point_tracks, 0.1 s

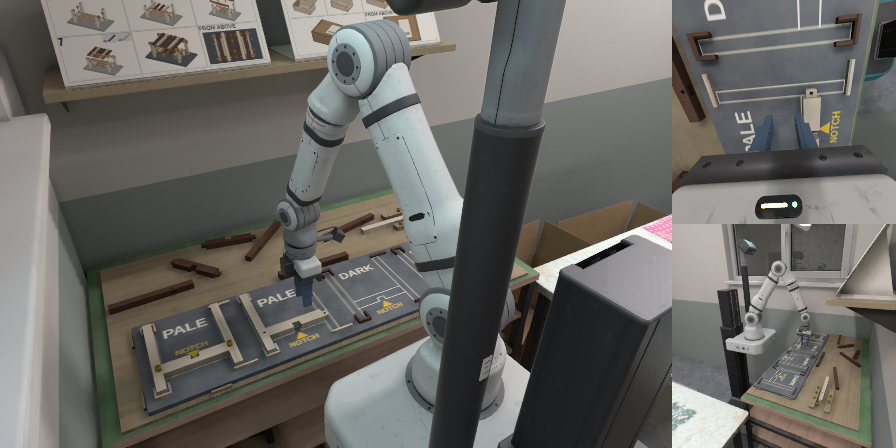R -74 165 1066, 1 86 51, 45 45 -77, 30. Base. Camera 751, -1 -86 -51
0: (300.1, 251.7, 1.004)
1: (298.4, 288.8, 1.085)
2: (307.2, 301.4, 1.046)
base: (0.000, 0.000, 0.000)

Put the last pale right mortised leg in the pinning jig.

0: (314.1, 239.5, 1.045)
1: (311.6, 276.0, 1.127)
2: (320.5, 287.6, 1.088)
